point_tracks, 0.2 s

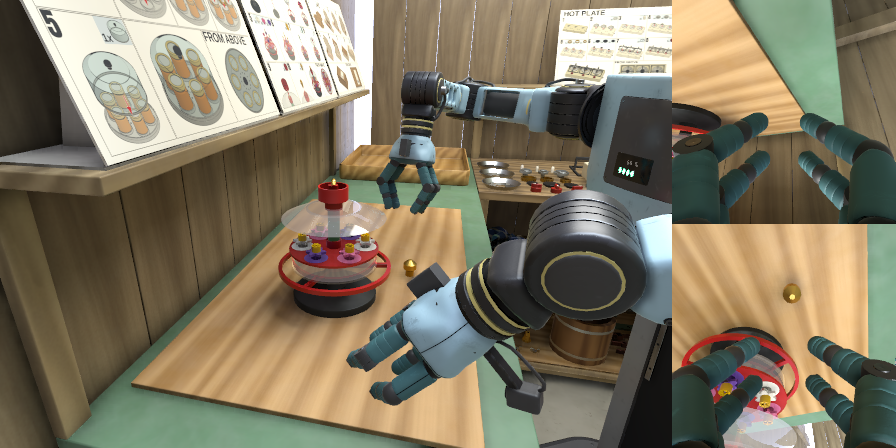R 137 -39 814, -12 98 15, 84 18 -51, 37, tips 18 -27 131, 19 27 131, -19 27 131, -19 -27 131. L 46 140 418, -53 55 64, -60 29 -75, 24, tips 18 20 131, 19 -20 131, -19 -20 131, -19 21 131. Base. Camera 427, -1 -93 -36
0: (413.6, 142.1, 0.796)
1: (391.1, 201.0, 0.829)
2: (417.9, 205.6, 0.800)
3: (0.018, -0.027, 0.131)
4: (0.019, 0.027, 0.131)
5: (-0.019, 0.027, 0.131)
6: (-0.019, -0.027, 0.131)
10: (467.7, 312.3, 0.340)
11: (368.3, 372.7, 0.401)
12: (391.0, 348.9, 0.434)
13: (0.018, 0.020, 0.131)
14: (0.019, -0.020, 0.131)
15: (-0.019, -0.020, 0.131)
16: (-0.019, 0.021, 0.131)
base: (0.000, 0.000, 0.000)

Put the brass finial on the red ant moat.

0: (412.9, 167.5, 0.794)
1: (394.2, 223.6, 0.845)
2: (418.6, 230.2, 0.810)
3: (0.018, -0.026, 0.131)
4: (0.019, 0.027, 0.132)
5: (-0.019, 0.028, 0.131)
10: (467.6, 312.4, 0.340)
11: (368.2, 372.8, 0.401)
12: (390.8, 349.0, 0.434)
